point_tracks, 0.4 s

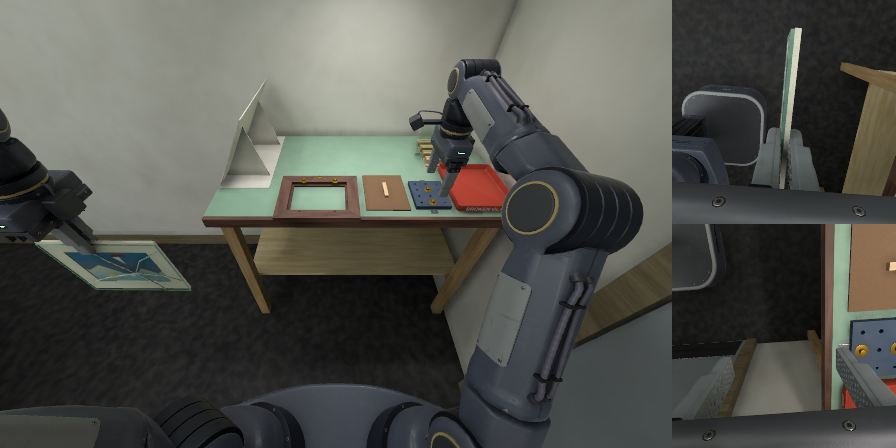R 255 -111 621, 0 69 72, -1 -72 69, 90. L -438 37 437, 0 70 72, 0 -72 70, 6. Base. Head 0 46. Camera 1451, 0 -70 -72
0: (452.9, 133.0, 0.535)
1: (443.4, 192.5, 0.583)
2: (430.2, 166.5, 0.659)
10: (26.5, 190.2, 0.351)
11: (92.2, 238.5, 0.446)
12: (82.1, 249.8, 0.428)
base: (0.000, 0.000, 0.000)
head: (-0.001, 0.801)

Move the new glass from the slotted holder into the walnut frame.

0: (452.8, 132.8, 0.534)
1: (443.2, 192.5, 0.582)
2: (430.1, 166.4, 0.659)
10: (25.6, 189.9, 0.350)
11: (90.5, 239.6, 0.443)
12: (82.5, 248.3, 0.429)
base: (0.080, -0.028, -0.002)
head: (0.002, 0.800)
